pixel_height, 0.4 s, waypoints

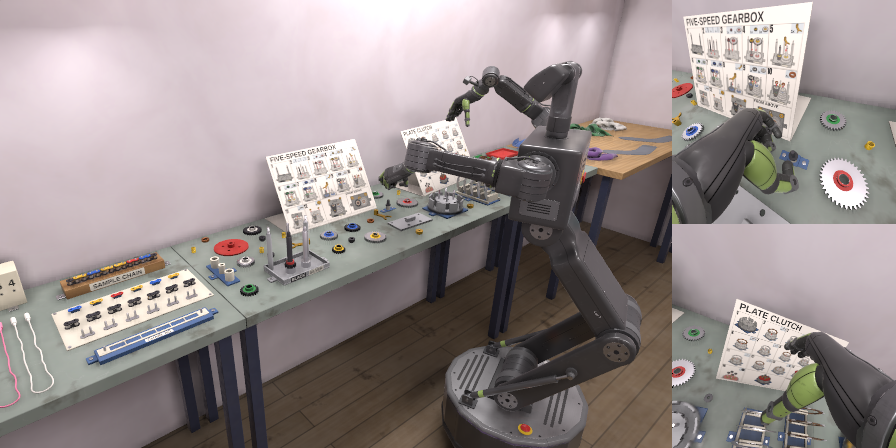R 512 446 1997, -16 98 -8, -47 0 88, 96, tips 15 -12 123, 21 106 124, 4 106 125, -13 107 122, -28 104 102. L 227 658 1781, 8 88 47, 99 0 -17, 24, tips 16 -20 107, 17 -74 108, 6 -44 74, -10 -40 66, -21 -39 59. Base. Camera 769, 0 42 91, 100 1 0

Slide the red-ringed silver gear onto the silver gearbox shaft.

R457120323 L406192048499512500500t500500500i500500500m500500500r500500500l500500500 B500500500
